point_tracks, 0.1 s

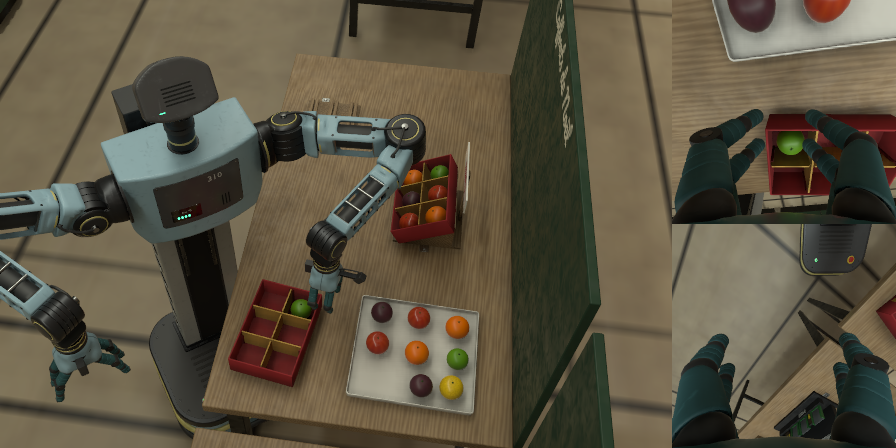R -485 297 1466, -1 61 79, 88 -37 29, 112, tips 19 -66 131, 19 66 131, -19 66 131, -19 -66 131. L -23 171 1753, -2 61 79, -29 75 -59, 43, tips 19 30 131, 19 -29 131, -19 -30 131, -19 30 131. Base. Camera 1581, 1 -62 -79
0: (72.6, 344.0, 1.371)
1: (55.9, 387.9, 1.447)
2: (121.3, 359.5, 1.485)
3: (0.019, -0.066, 0.131)
4: (0.019, 0.066, 0.131)
5: (-0.019, 0.066, 0.131)
6: (-0.019, -0.066, 0.131)
10: (325.4, 266.6, 1.659)
11: (321.1, 306.3, 1.735)
12: (329.0, 284.7, 1.772)
13: (0.019, 0.030, 0.131)
14: (0.019, -0.029, 0.131)
15: (-0.019, -0.030, 0.131)
16: (-0.019, 0.030, 0.131)
base: (0.000, 0.000, 0.000)

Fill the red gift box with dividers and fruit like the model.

0: (73.0, 343.9, 1.371)
1: (56.1, 387.8, 1.446)
2: (121.6, 359.5, 1.485)
10: (355.5, 268.7, 1.656)
11: (350.1, 308.7, 1.732)
12: (357.6, 286.3, 1.770)
14: (0.019, -0.030, 0.131)
